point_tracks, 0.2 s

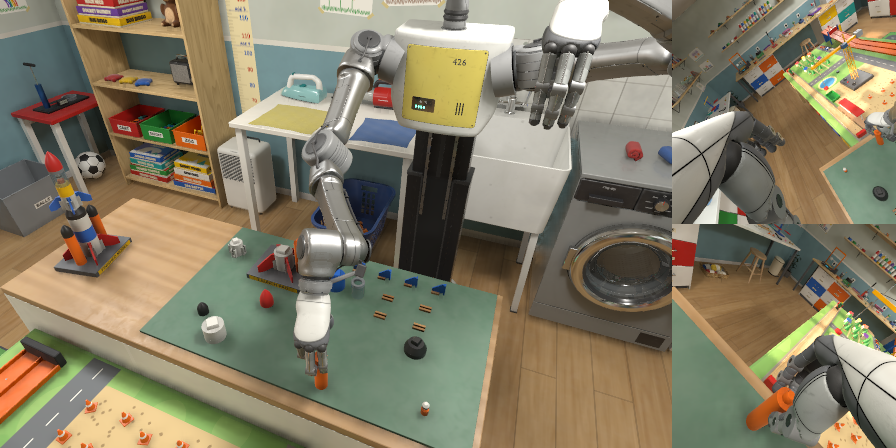R -32 277 859, 1 80 60, -15 59 -79, 21, tips 15 30 134, 26 67 135, 6 67 135, -11 46 60. L 315 -185 640, 1 80 60, 39 -55 74, 104, tips 9 10 133, 25 -112 135, 6 -113 135, -11 -113 131. Base. Camera 830, -1 -81 -59
0: (316.9, 319.7, 0.787)
1: (321.1, 350.5, 0.875)
2: (317.5, 367.4, 0.843)
3: (0.015, 0.030, 0.134)
4: (0.026, 0.067, 0.135)
5: (0.006, 0.067, 0.135)
6: (-0.011, 0.046, 0.060)
10: (567.5, 14.5, 0.568)
11: (543.9, 88.4, 0.685)
12: (541.4, 116.2, 0.594)
13: (0.009, 0.010, 0.133)
14: (0.025, -0.112, 0.135)
15: (0.006, -0.113, 0.135)
16: (-0.011, -0.113, 0.131)
base: (0.000, 0.000, 0.000)

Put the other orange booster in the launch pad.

0: (316.0, 312.4, 0.776)
1: (319.8, 347.5, 0.858)
2: (317.4, 358.3, 0.837)
3: (0.016, 0.042, 0.131)
4: (0.025, 0.060, 0.133)
5: (0.007, 0.063, 0.134)
10: (567.4, 14.5, 0.568)
11: (543.8, 88.5, 0.685)
12: (541.3, 116.2, 0.594)
